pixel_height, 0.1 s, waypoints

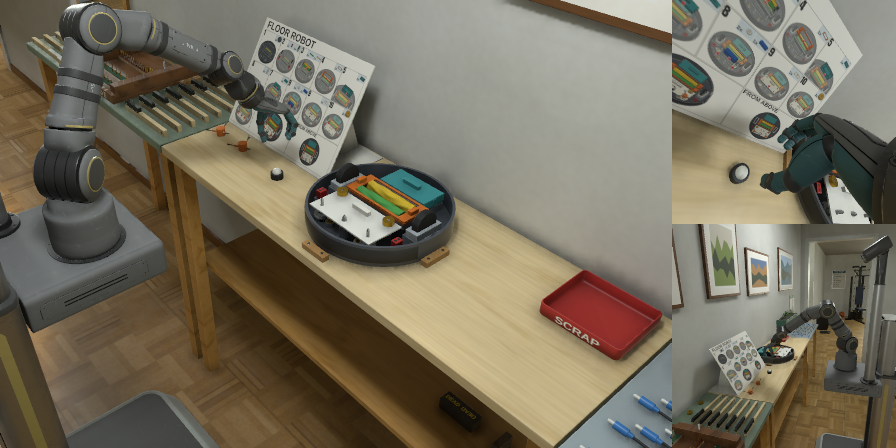R -137 805 1460, 1 100 0, 96 -1 29, 45, tips 12 11 105, 20 68 105, 6 68 105. Base. Camera 922, 0 59 81, 100 -1 0

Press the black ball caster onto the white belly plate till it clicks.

R276147085501501500499t500500500i500500500m500500500 B500501500
